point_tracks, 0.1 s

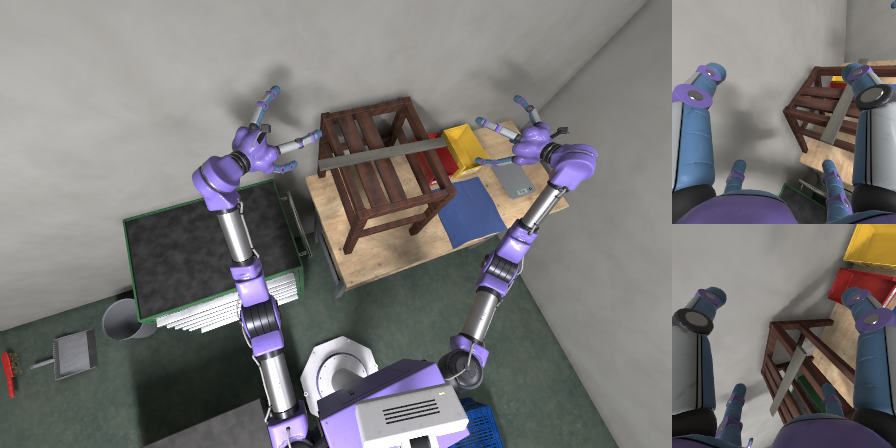R 551 -314 1060, -43 -54 72, -40 83 39, 195, tips 0 -110 179, 110 0 179, 0 109 179, -110 0 179. L -147 -267 894, 49 -61 63, 86 23 -45, 195, tips 0 110 179, 110 0 179, 0 -110 179, -110 0 179. Camera 1355, 9 -36 -93
0: (528.4, 143.0, 0.973)
1: (517.3, 99.2, 1.018)
2: (479.0, 159.2, 1.101)
3: (0.000, -0.110, 0.179)
4: (0.110, 0.000, 0.179)
5: (0.000, 0.109, 0.179)
6: (-0.110, 0.000, 0.179)
10: (256.4, 148.8, 0.818)
11: (314.9, 133.4, 0.845)
12: (255.4, 126.2, 0.942)
13: (0.000, 0.110, 0.179)
14: (0.110, 0.000, 0.179)
15: (0.000, -0.110, 0.179)
16: (-0.110, 0.000, 0.179)

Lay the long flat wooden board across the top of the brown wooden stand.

done
